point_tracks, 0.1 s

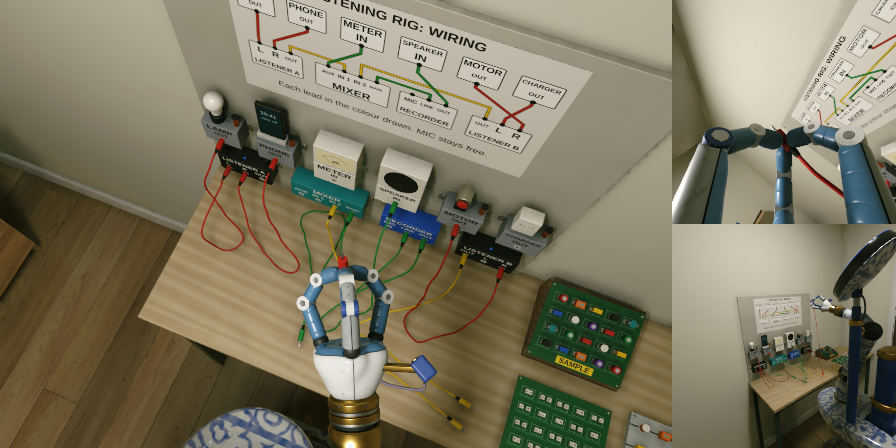R 9 50 651, -7 -100 0, -4 1 100, 8, tips 0 -11 131, 12 5 132, -11 7 132. Base. Camera 1282, 1 -38 -93
0: (350.4, 368.4, 0.651)
1: (343.8, 266.4, 0.637)
2: (342.4, 264.7, 0.665)
3: (0.000, -0.011, 0.131)
4: (0.012, 0.005, 0.132)
5: (-0.011, 0.007, 0.132)
base: (0.000, 0.000, 0.000)

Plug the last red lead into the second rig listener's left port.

0: (359.0, 390.6, 0.670)
1: (360.4, 291.3, 0.661)
2: (359.6, 289.4, 0.681)
3: (0.000, -0.010, 0.131)
4: (-0.005, 0.003, 0.120)
5: (0.005, 0.004, 0.120)
